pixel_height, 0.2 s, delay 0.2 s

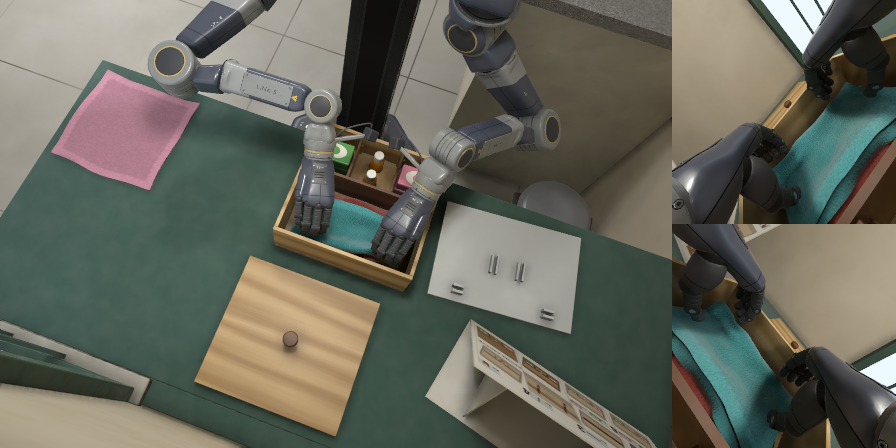R 31 1056 421, -9 96 -27, 2 -27 -96, 50, tips 15 14 124, 21 79 125, 4 79 125, -12 80 122, -27 82 109. L 178 1056 369, -10 96 -27, 62 28 74, 50, tips 15 -14 124, 21 -79 125, 4 -79 125, -13 -80 122, -27 -82 109. Base. Camera 1130, 6 93 36, 100 -7 0

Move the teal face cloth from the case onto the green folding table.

R318209110510500497502t500499500i500501500m500501500r500501500l500500500 L389235109510500495502t500500500i500499500m500499500r500500500l500500500 B500500500
